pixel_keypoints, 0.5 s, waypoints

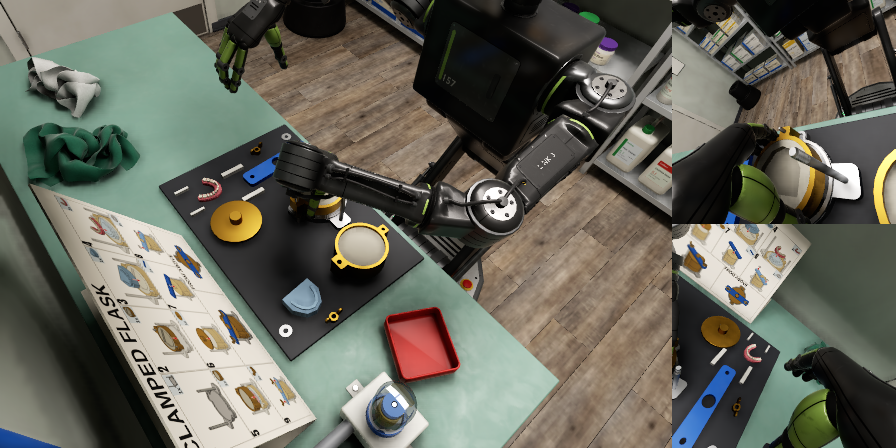R -148 -285 823, -7 57 82, -77 50 -41, 96, tips 15 -12 123, 21 106 124, 4 106 125, -13 107 122, -28 104 102. L -33 -60 859, -14 52 84, -32 78 -53, 95, tips 15 -1 126, 21 -112 121, 4 -111 123, -12 -107 121, -28 -104 102. Base. Camera 1618, 7 -57 -82

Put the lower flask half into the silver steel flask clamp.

R416185500447260500396292500t500500500i500500500m500500500r500500500l500500500 L492397503473483509491427498t500468500i498517505m501510501r501505501l500500500 B500500500
